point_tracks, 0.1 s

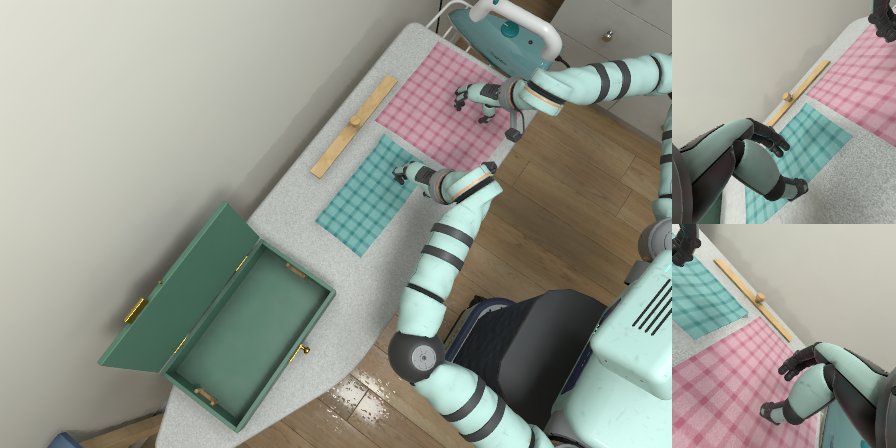R 291 -239 1059, 0 24 97, -79 -59 15, 42, tips 13 12 104, 17 67 105, 4 67 105. L 164 -80 1019, 0 25 97, 80 59 -15, 42, tips 13 -12 104, 18 -67 105, 3 -67 105. Base. Camera 1921, -1 -25 -97
0: (486.6, 82.8, 0.943)
1: (482.2, 119.8, 1.055)
2: (458.2, 103.9, 1.064)
3: (0.013, 0.012, 0.104)
4: (0.017, 0.067, 0.105)
5: (0.004, 0.067, 0.105)
10: (424.5, 163.3, 0.903)
11: (426.6, 193.1, 1.014)
12: (402.1, 175.9, 1.024)
13: (0.013, -0.012, 0.104)
14: (0.018, -0.067, 0.105)
15: (0.003, -0.067, 0.105)
base: (0.000, 0.000, 0.000)

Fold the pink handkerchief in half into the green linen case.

0: (491.5, 80.6, 0.943)
1: (487.0, 117.9, 1.055)
2: (462.9, 102.1, 1.065)
4: (0.017, 0.066, 0.105)
10: (429.6, 161.3, 0.904)
11: (431.4, 191.2, 1.016)
12: (406.9, 174.0, 1.025)
14: (0.017, -0.067, 0.105)
